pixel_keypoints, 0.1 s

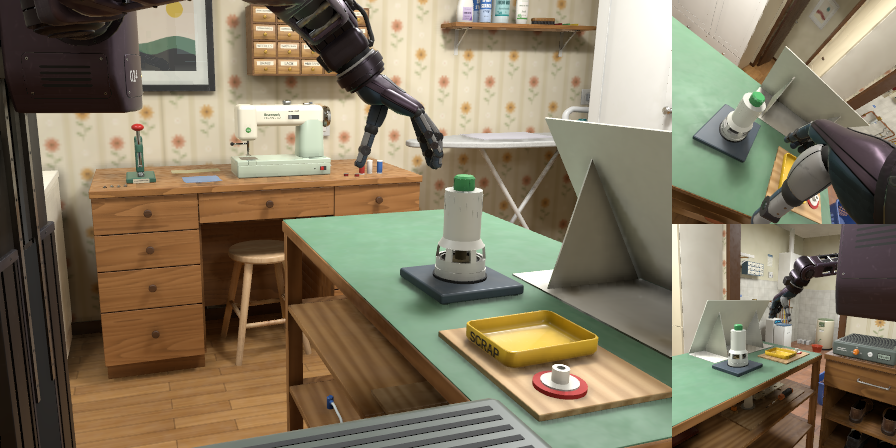R 82 -87 866, -1 97 23, 99 -2 12, 81, tips 13 -10 103, 18 89 104, 3 90 105, -11 90 102, -24 88 86. Base. Camera 334, 0 -97 -23

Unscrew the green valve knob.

R562269501524404500595403500 B546480522
